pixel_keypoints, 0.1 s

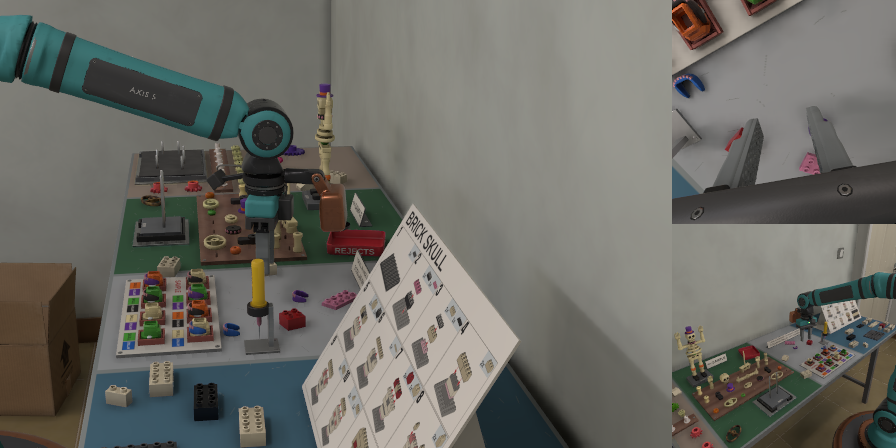R -117 62 1563, -2 95 32, 8 -32 95, 40. Base. Camera 641, 0 -95 -32

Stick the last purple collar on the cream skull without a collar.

R458464521456576522462556521 B500500500
